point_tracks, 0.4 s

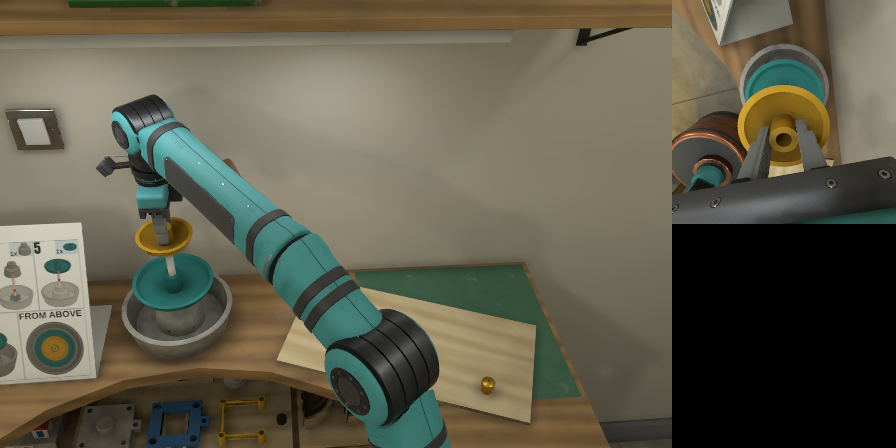R -317 13 1200, -2 77 64, -8 -63 77, 29. Camera 1034, 3 -77 -64
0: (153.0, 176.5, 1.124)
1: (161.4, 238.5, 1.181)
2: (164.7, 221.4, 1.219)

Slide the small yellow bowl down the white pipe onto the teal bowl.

0: (155.4, 187.0, 1.139)
1: (164.4, 242.5, 1.207)
2: (165.7, 235.4, 1.223)
